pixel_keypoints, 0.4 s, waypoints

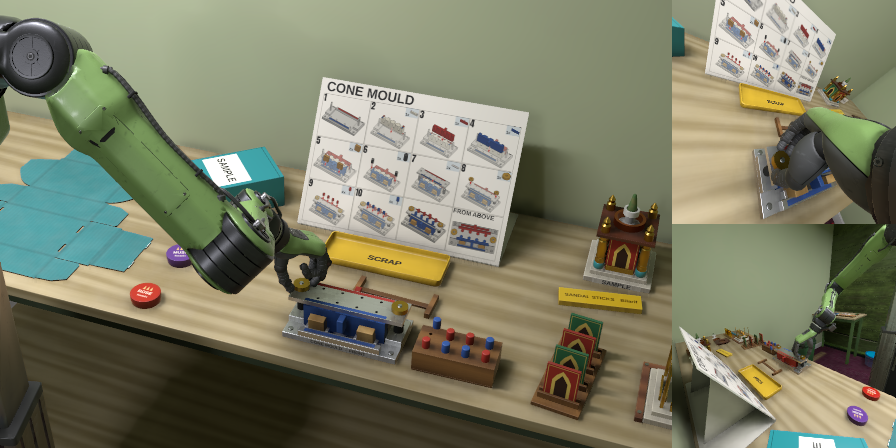R -62 102 1767, 2 81 59, 84 -33 43, 28, tips 15 25 124, 24 68 125, 6 68 125, -10 40 66. Base. Camera 1180, 1 -82 -57

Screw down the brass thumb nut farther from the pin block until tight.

R462503500458588503471580497t502522494i498486497m500487496r500500497 B500500500
